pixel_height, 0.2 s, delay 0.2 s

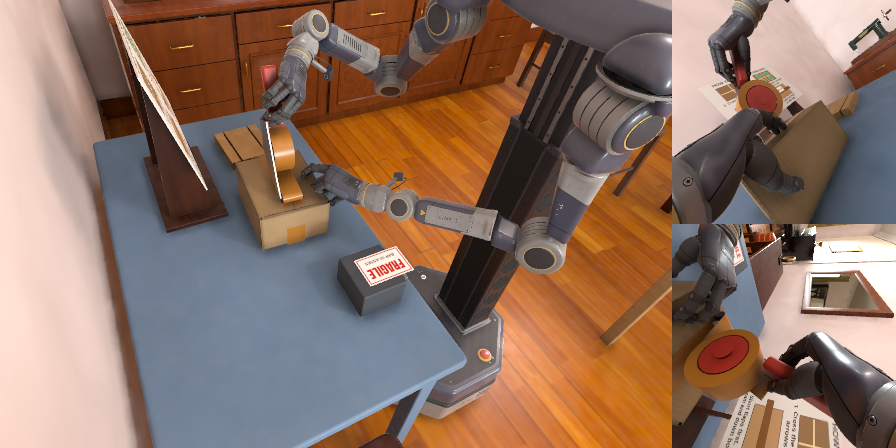R -115 537 842, -67 63 -39, 42 -12 -90, 14, tips 21 26 128, 22 60 126, 7 49 121, -9 32 107, -21 32 96. L 1 729 824, -64 70 31, 62 71 -32, 80, tips 15 1 124, 23 -94 126, 6 -94 125, -10 -42 64, -22 -40 59. Base. Camera 825, 5 72 69, 100 -7 0

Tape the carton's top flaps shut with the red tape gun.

R273123293509499504487t486519495i498480492m498490493r501497496l504499498 L317190090501500499500t500500500i500500500m500500500r499503503l500500500 B500500500
